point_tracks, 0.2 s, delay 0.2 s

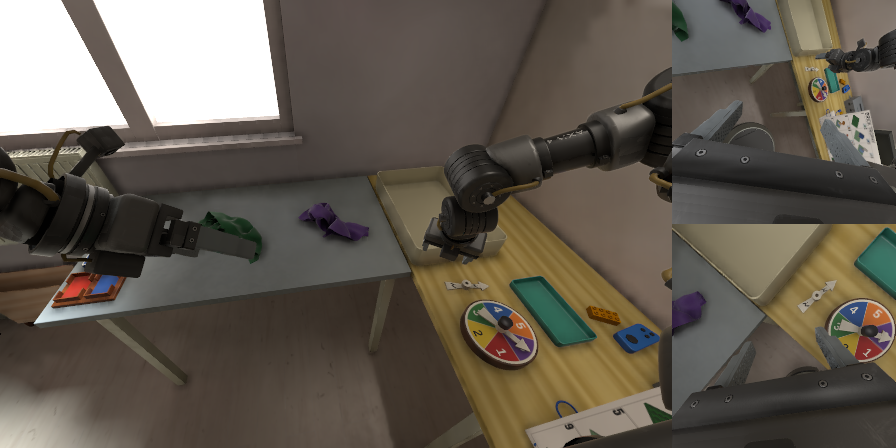R 269 70 642, 19 42 89, 89 31 -33, 84. L -156 32 334, 54 28 80, 84 -5 -55, 110. Base. Camera 698, 0 -74 -67
0: (455.5, 232.6, 0.535)
1: (423.3, 244.3, 0.659)
2: (467.1, 258.8, 0.625)
10: (94.0, 221.5, 0.239)
11: (246.3, 247.9, 0.299)
12: (186.6, 247.8, 0.370)
base: (0.000, 0.000, 0.000)

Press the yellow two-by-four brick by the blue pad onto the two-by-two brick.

0: (486.2, 235.7, 0.529)
1: (447.8, 247.0, 0.653)
2: (493.4, 261.6, 0.619)
10: (93.5, 221.7, 0.239)
11: (246.1, 248.1, 0.299)
12: (186.4, 247.9, 0.370)
